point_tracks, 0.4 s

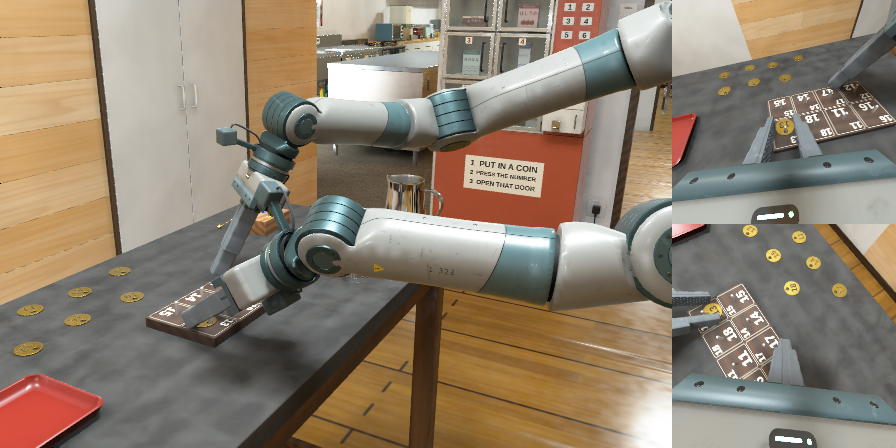R -182 69 990, -44 89 13, -34 -30 89, 0. L -177 118 845, -68 40 62, 56 -26 79, 34. Camera 415, 1 -95 -32
0: (252.0, 199.0, 0.974)
1: (220.8, 269.4, 0.981)
2: (218.5, 264.7, 0.999)
10: (256.7, 279.4, 0.771)
11: (217.3, 303.2, 0.867)
12: (188.3, 318.1, 0.824)

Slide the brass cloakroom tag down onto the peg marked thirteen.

0: (252.1, 202.2, 0.975)
1: (221.5, 272.7, 0.982)
2: (219.1, 267.9, 1.001)
10: (256.4, 280.5, 0.772)
11: (219.9, 303.0, 0.871)
12: (185.0, 320.9, 0.820)
